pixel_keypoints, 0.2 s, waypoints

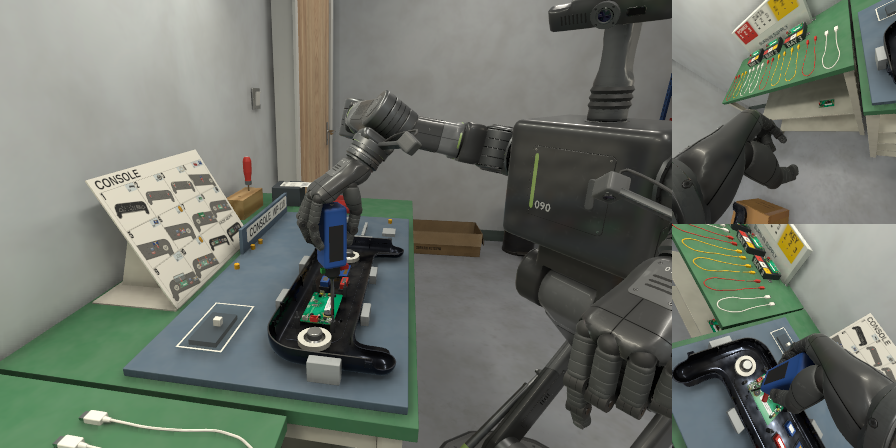R -5 27 669, 0 94 33, -94 11 -32, 36, tips 15 21 124, 20 71 126, 4 72 125, -12 73 120, -28 68 109. L 237 158 350, 0 95 32, 91 -13 39, 24, tips 15 -20 125, 15 -74 126, 6 -44 74, -10 -40 66, -21 -39 59. Base. Camera 428, 1 -95 -32

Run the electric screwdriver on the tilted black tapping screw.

R496425506507525502484530509t500540485i499479494m501490497r502490497l500500500 L795584500779752504744778498t500500500i500500500m500500500r500500499l500500499 B501500500
